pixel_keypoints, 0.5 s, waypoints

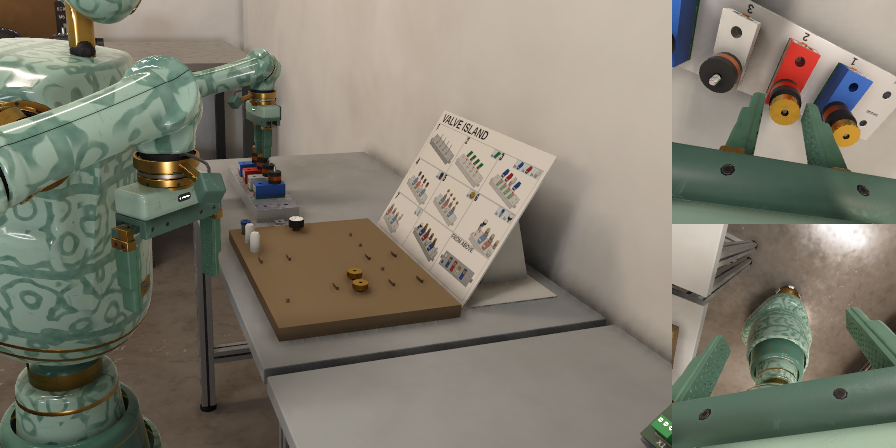R -186 66 798, -3 94 34, -55 27 -79, 110. L -186 -186 1768, -3 94 34, -49 -31 82, 36. Base. Camera 520, 3 -94 -34

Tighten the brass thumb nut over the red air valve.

R332435500 L426319500415389486438389514 B500500500
